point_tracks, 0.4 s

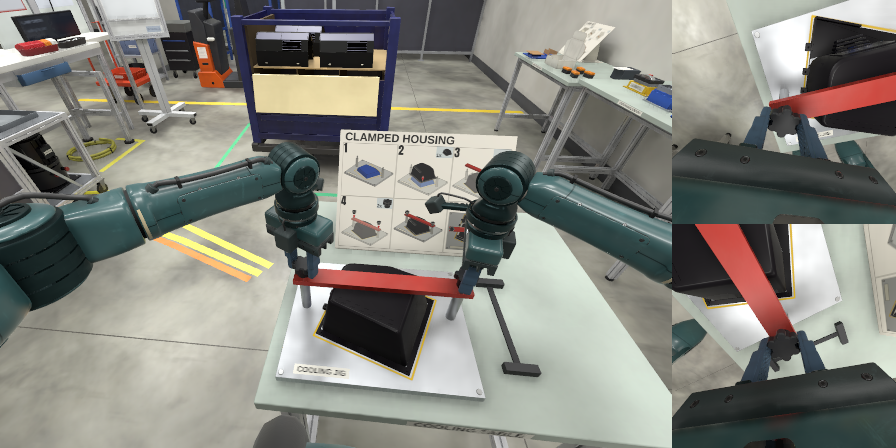R 237 98 552, 2 77 64, 35 -60 72, 37. L -63 79 575, 0 77 64, 84 35 -42, 37. Base. Head -9 40. Camera 564, 0 -77 -64
0: (485.2, 226.3, 0.476)
1: (464.9, 288.8, 0.531)
2: (466.2, 265.9, 0.572)
10: (296.9, 215.0, 0.498)
11: (314.1, 271.1, 0.563)
12: (290.2, 258.9, 0.586)
base: (0.000, 0.000, 0.000)
head: (-0.151, 0.690)

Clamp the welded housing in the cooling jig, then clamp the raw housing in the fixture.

0: (483.9, 227.0, 0.476)
1: (463.6, 293.7, 0.524)
2: (465.3, 263.1, 0.579)
10: (297.4, 216.6, 0.496)
11: (318.7, 275.0, 0.557)
12: (286.8, 258.4, 0.589)
